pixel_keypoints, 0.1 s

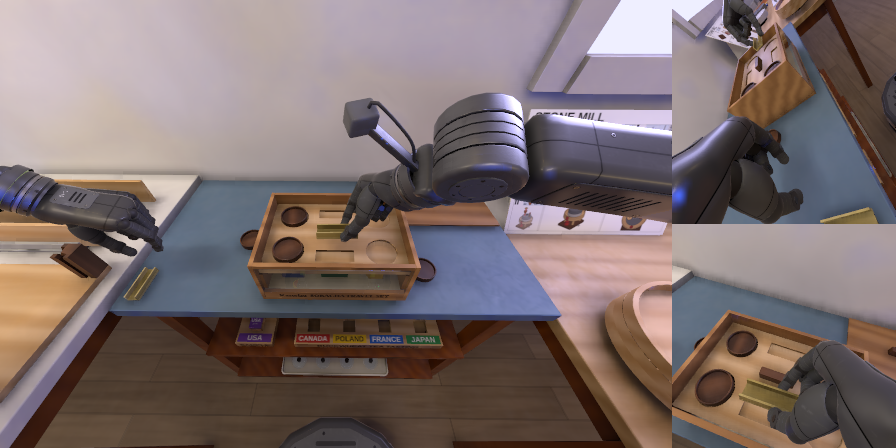R 17 6 379, -48 70 53, 1 -60 80, 10, tips 15 29 124, 15 64 125, 7 45 63, -10 42 56, -22 42 51. L -355 45 412, 7 62 78, -98 17 -5, 19, tips 15 -23 125, 16 -71 126, 6 -43 74, -10 -40 66, -22 -39 60. Base. Head 0 32. Camera 431, 0 -70 -72

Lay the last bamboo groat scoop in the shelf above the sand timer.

R545444539506531541506520519t500509497i501491497m500500500r500500500l500500500 L221495522277556521300554512t500500500i500500500m500500500r500500500l500500500 B500500500 E500500
